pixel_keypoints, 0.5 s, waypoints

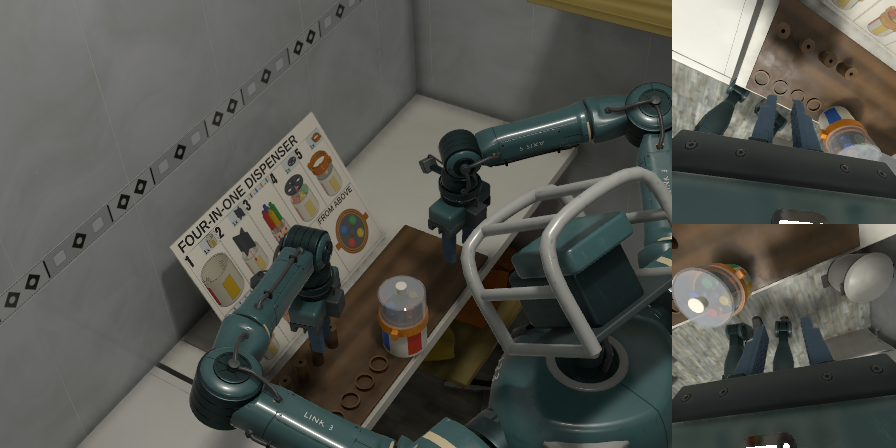R 212 40 1777, 7 73 68, 67 -54 50, 40. L -24 187 1688, 9 73 68, 32 -67 67, 19. Base. Camera 1450, -9 -73 -68

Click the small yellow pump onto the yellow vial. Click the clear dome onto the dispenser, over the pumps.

done
